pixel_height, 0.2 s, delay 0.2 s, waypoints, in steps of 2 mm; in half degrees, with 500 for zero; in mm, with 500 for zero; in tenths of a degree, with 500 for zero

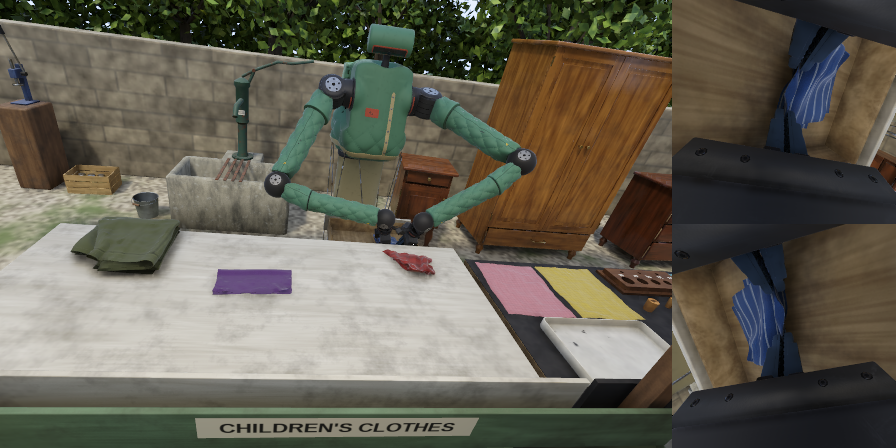R 340 853 1400, 20 87 46, 8 45 -89, 3. L 416 855 1404, -26 87 42, -8 -45 89, 3. Base. Camera 1565, 6 48 87, 99 -12 0

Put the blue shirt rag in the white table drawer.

R383242356500499502519 L399243357500500500519 B500500500
